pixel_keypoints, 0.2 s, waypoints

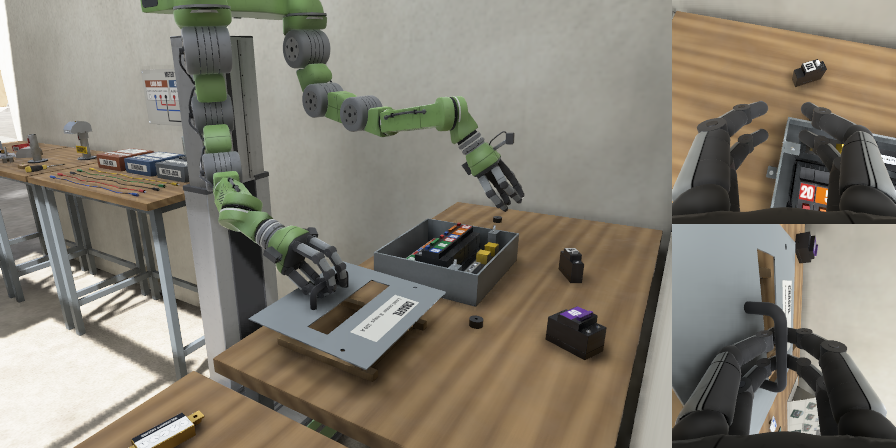R -1 106 890, 77 51 -39, 28 -81 -51, 0, tips 19 -7 146, 18 1 143, -18 4 144, -18 -5 145. L 420 -60 1167, 58 81 0, -43 31 -85, 36, tips 19 26 147, 18 -26 147, -18 -27 146, -18 27 146. Base. Camera 485, -4 -95 -32

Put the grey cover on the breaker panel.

R452528500498585500501573500t500540467i500457457m500454453r500548452 L644401500672465503674458497t500500500i500500500m500500500r500501500 B500500500
